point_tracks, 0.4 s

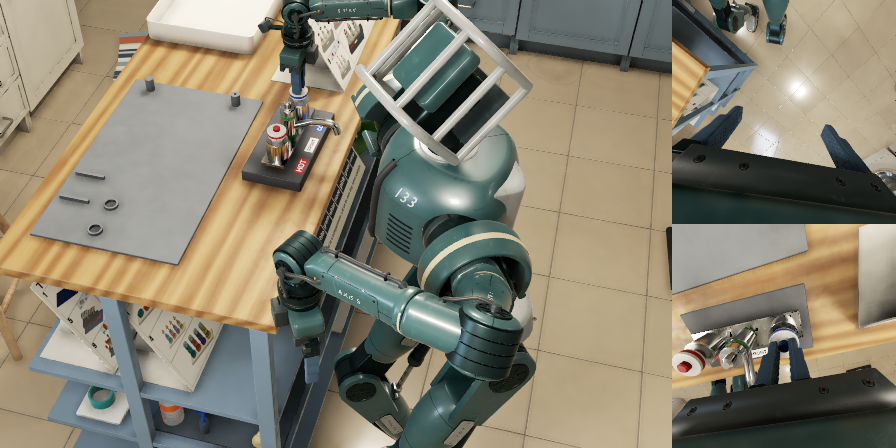R -86 -318 2216, 0 70 71, 30 -68 67, 14. L -53 194 1537, 0 70 71, 25 69 -68, 110. Base. Camera 1485, 0 -70 -71
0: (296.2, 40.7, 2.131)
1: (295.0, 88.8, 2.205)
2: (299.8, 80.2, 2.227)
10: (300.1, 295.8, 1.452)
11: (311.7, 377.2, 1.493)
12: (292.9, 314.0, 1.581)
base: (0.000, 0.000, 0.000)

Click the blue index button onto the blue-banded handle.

0: (296.1, 41.7, 2.133)
1: (293.9, 91.8, 2.201)
2: (300.9, 79.1, 2.235)
10: (299.9, 295.4, 1.452)
11: (311.4, 376.9, 1.493)
12: (292.7, 313.7, 1.582)
